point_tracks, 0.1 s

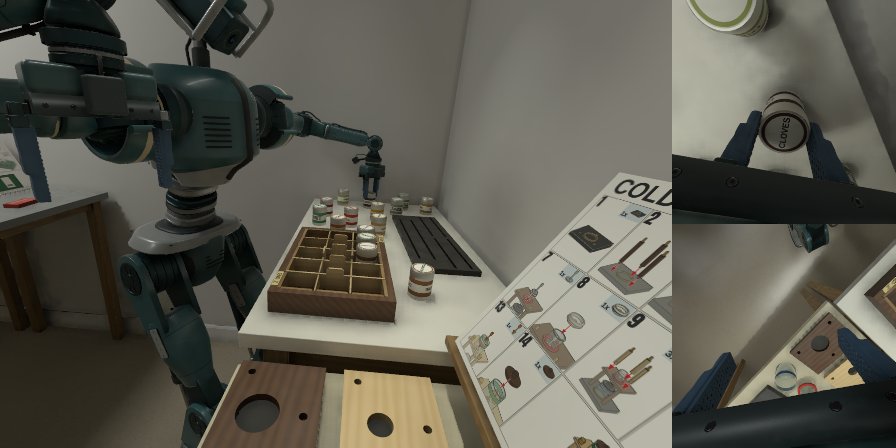R -264 -48 365, -6 95 32, 65 -21 73, 110. L 144 -125 1310, -5 95 31, 75 -17 64, 48. Base. Camera 347, 5 -95 -32
0: (89.9, 69.0, 0.327)
1: (34.3, 189.2, 0.318)
2: (167.4, 176.7, 0.413)
10: (371.8, 164.5, 1.273)
11: (374.6, 192.4, 1.332)
12: (363.6, 194.1, 1.288)
base: (0.000, 0.000, 0.000)

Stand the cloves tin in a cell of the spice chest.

0: (90.3, 68.9, 0.327)
1: (34.7, 189.0, 0.318)
2: (167.7, 176.6, 0.413)
10: (372.0, 162.5, 1.271)
11: (374.1, 190.7, 1.327)
12: (364.5, 192.1, 1.289)
